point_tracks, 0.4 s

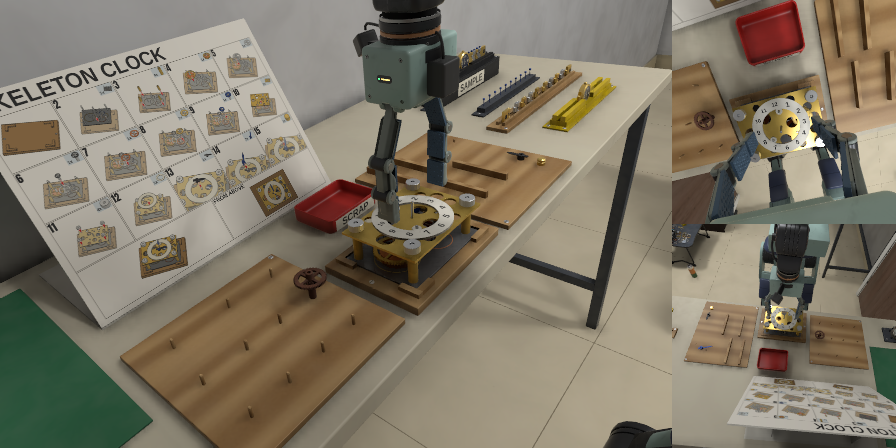R 97 -43 627, 10 84 54, 66 -46 59, 93. Base. Camera 396, -11 -84 -53
0: (410.6, 94.4, 0.562)
1: (385.6, 208.7, 0.593)
2: (437.4, 170.3, 0.660)
base: (0.000, 0.000, 0.000)

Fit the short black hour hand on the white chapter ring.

0: (448.9, 44.9, 0.591)
1: (438.5, 146.1, 0.642)
2: (457.1, 133.2, 0.669)
